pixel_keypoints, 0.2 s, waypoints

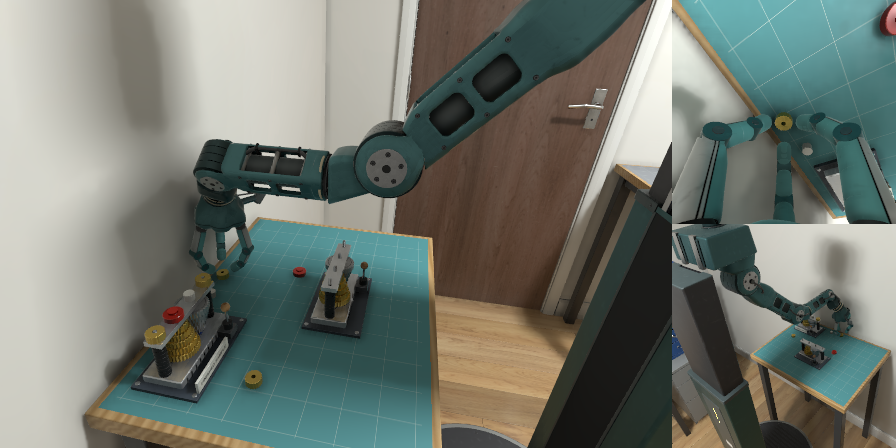R -228 76 750, -11 87 48, 32 49 -81, 35, tips 0 -26 153, 22 13 153, -22 13 152. Base. Camera 461, 3 -88 -47

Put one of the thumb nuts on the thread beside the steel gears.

R385484509386549511388575505t500500500i500500500m499500500 B500500500
